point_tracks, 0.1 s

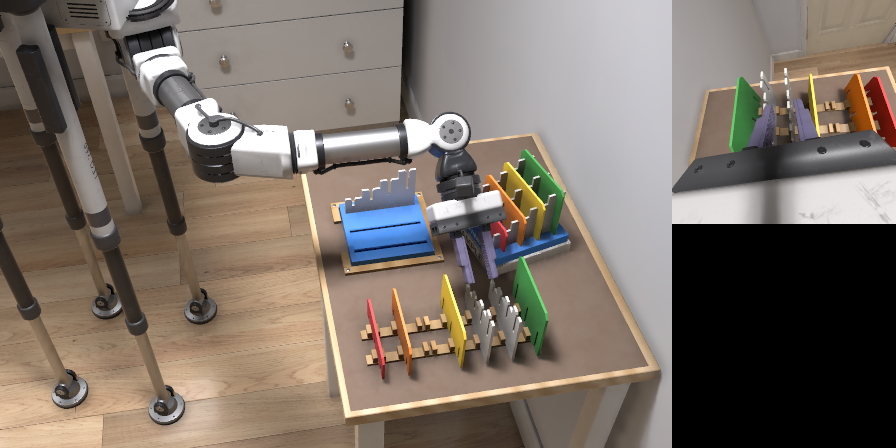R 225 77 1244, 22 97 -7, -96 21 -16, 28. Base. Camera 1881, -3 -70 -72
0: (461.2, 198.0, 1.252)
1: (493.6, 269.2, 1.248)
2: (464.8, 276.0, 1.240)
base: (0.000, 0.000, 0.000)

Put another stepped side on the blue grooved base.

0: (466.5, 197.2, 1.253)
1: (493.4, 270.8, 1.246)
2: (463.6, 275.1, 1.241)
